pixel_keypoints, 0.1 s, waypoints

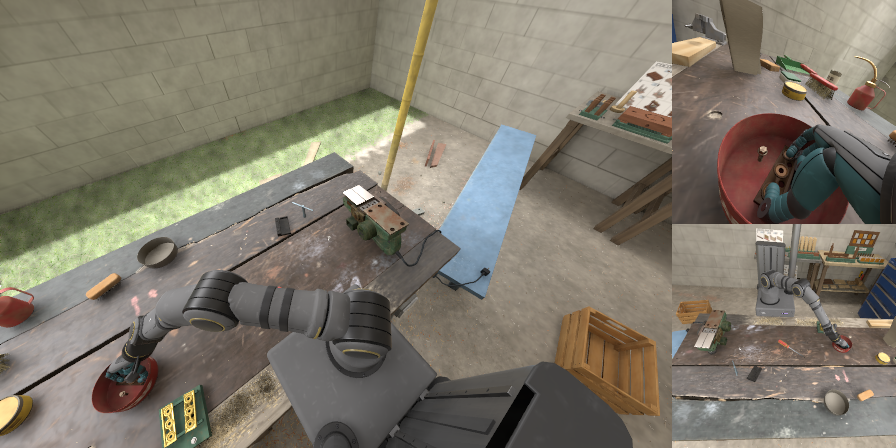R -558 432 616, 1 90 44, -100 2 -1, 27, tips 15 13 91, 13 66 92, 5 38 52. Base. Head -38 52. Camera 1559, 0 -62 -78

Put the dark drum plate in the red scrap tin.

R280691508305732507293733508t500506499i501494498m500500500 B500500500 E500500
